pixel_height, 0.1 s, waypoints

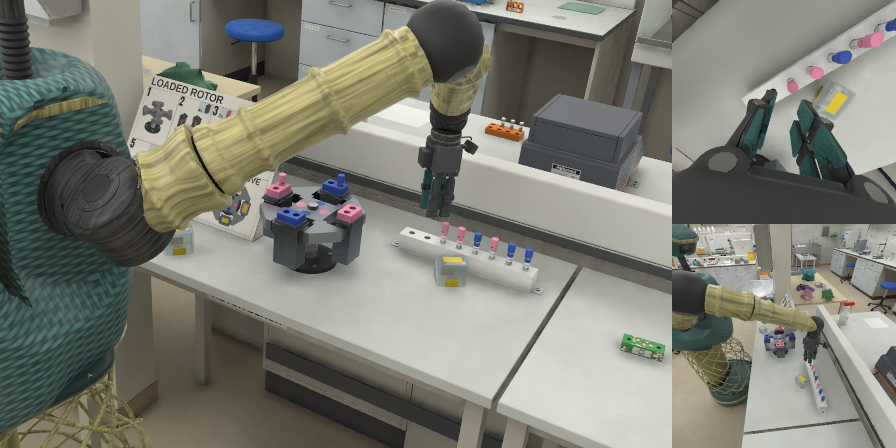R 269 746 1543, -1 100 -1, 22 0 -98, 30. Base. Camera 881, 3 46 89, 100 -7 0

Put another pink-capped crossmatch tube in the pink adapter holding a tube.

R439206130500503499500 B500500501
